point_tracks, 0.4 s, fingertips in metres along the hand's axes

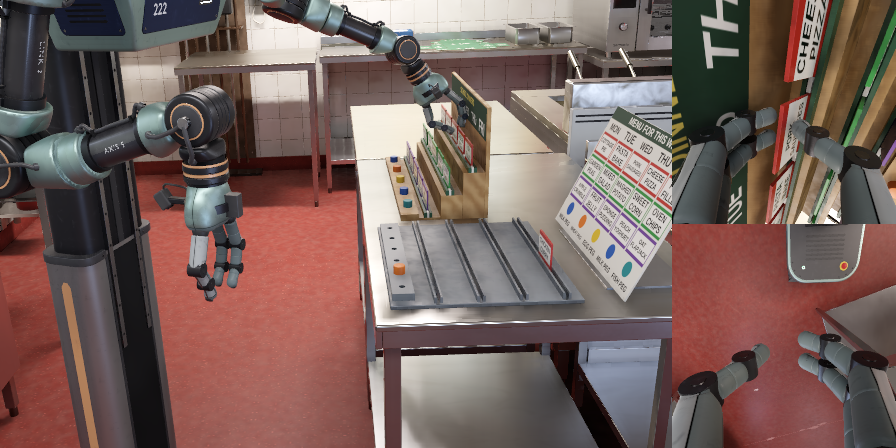R -164 81 1024, 4 94 35, 32 -34 88, 26, tips 0 -22 146, 12 21 147, -12 21 147. L 301 -253 1875, 60 73 34, -79 59 13, 13, tips 0 16 145, 12 -15 146, -12 -15 147. Base. Camera 594, -4 -94 -35
0: (208.1, 199.7, 0.982)
1: (208.6, 288.5, 1.004)
2: (224.0, 274.8, 1.044)
3 thumb: (0.000, -0.022, 0.146)
4 index: (0.012, 0.021, 0.147)
5 middle: (-0.012, 0.021, 0.147)
10: (427.4, 86.3, 1.835)
11: (448.2, 127.6, 1.877)
12: (459.0, 119.6, 1.873)
13 thumb: (0.000, 0.016, 0.145)
14 index: (0.012, -0.015, 0.146)
15 middle: (-0.012, -0.015, 0.147)
base: (0.000, 0.000, 0.000)

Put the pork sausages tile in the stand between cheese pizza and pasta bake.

0: (208.0, 199.7, 0.982)
1: (208.6, 288.5, 1.004)
2: (224.0, 274.8, 1.044)
3 thumb: (0.000, -0.023, 0.146)
4 index: (0.012, 0.021, 0.146)
5 middle: (-0.012, 0.021, 0.146)
10: (427.3, 82.3, 1.836)
11: (448.5, 123.9, 1.876)
12: (459.4, 116.0, 1.870)
14 index: (0.012, -0.014, 0.147)
